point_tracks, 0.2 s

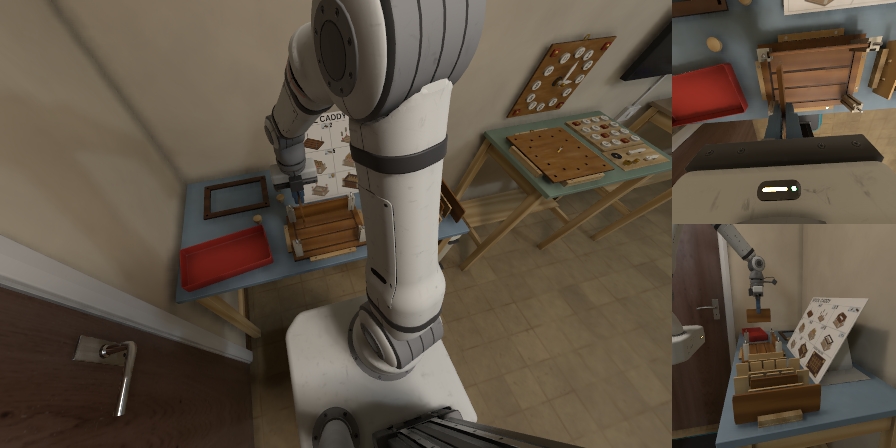R -106 -73 699, 1 57 82, 97 -21 14, 4. Base. Camera 738, 0 -56 -83
0: (291.7, 165.8, 0.601)
1: (293.8, 198.5, 0.698)
2: (302.3, 196.8, 0.701)
base: (0.000, 0.000, 0.000)

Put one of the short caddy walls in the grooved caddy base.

0: (281.2, 169.7, 0.603)
1: (285.4, 201.7, 0.700)
2: (292.3, 200.3, 0.703)
